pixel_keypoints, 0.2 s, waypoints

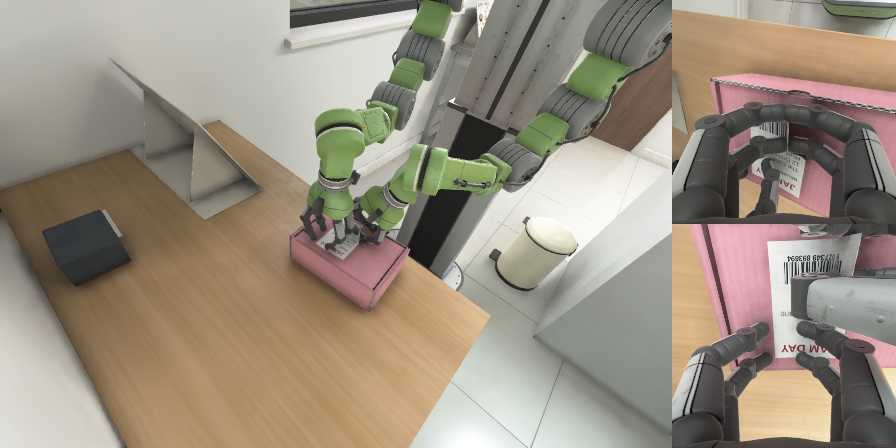R -22 27 701, -11 69 71, 80 49 -34, 26, tips 18 -21 146, 18 21 147, -18 20 146, -18 -21 146. L 53 9 743, -40 41 82, 71 70 0, 0, tips 18 5 129, 18 -4 129, -18 -3 130, -18 9 132. Base. Camera 619, 11 -69 -72

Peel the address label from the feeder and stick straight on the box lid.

R494462516482514512495527516t500501500i500501500m500501500r500500501 L548472500524509501518501501t500483486i500527477m500526475r500471474 B500500500
